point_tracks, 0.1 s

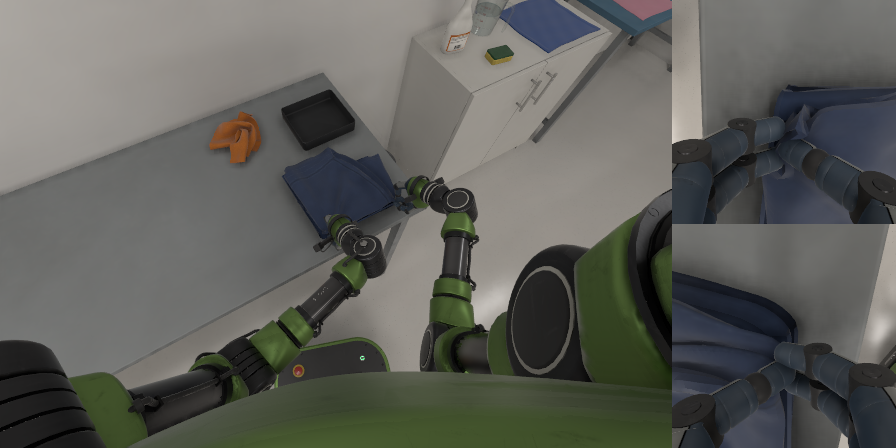R 191 -74 961, -32 11 94, 52 85 7, 0, tips 0 -1 140, 12 2 143, -12 6 145. L -10 24 911, -21 6 98, -48 -88 -5, 0, tips 0 5 141, 12 -8 144, -12 -6 144. Base. Camera 883, 0 -44 -90
0: (419.9, 190.6, 0.848)
1: (395.8, 196.0, 0.960)
2: (399.1, 201.6, 0.961)
3: (0.000, -0.001, 0.140)
4: (0.012, 0.002, 0.143)
5: (-0.012, 0.006, 0.145)
10: (341.2, 229.8, 0.794)
11: (330.0, 228.4, 0.911)
12: (333.3, 234.5, 0.912)
13: (0.000, 0.005, 0.141)
14: (0.012, -0.008, 0.144)
15: (-0.012, -0.006, 0.144)
base: (0.000, 0.000, 0.000)

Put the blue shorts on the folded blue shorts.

0: (419.6, 190.2, 0.847)
1: (395.6, 195.3, 0.960)
2: (399.4, 201.7, 0.961)
3: (0.000, -0.014, 0.145)
4: (0.012, 0.012, 0.146)
5: (-0.012, 0.013, 0.146)
10: (341.3, 229.8, 0.794)
11: (330.0, 228.4, 0.911)
12: (333.3, 234.5, 0.912)
13: (0.000, -0.002, 0.138)
14: (0.012, 0.000, 0.141)
15: (-0.012, 0.000, 0.141)
